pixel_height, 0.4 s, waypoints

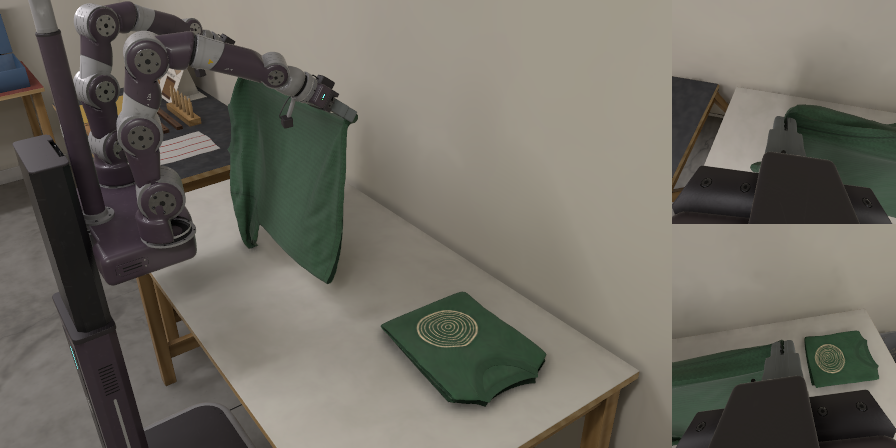R -4 576 1522, 73 62 30, 47 -14 -87, 3. L -317 584 2016, 57 63 52, 58 14 -80, 2. Base. Camera 1137, -3 50 87, 100 6 0

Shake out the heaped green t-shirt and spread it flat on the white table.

R323103604501501498499 L221055596501500498498 B499500500
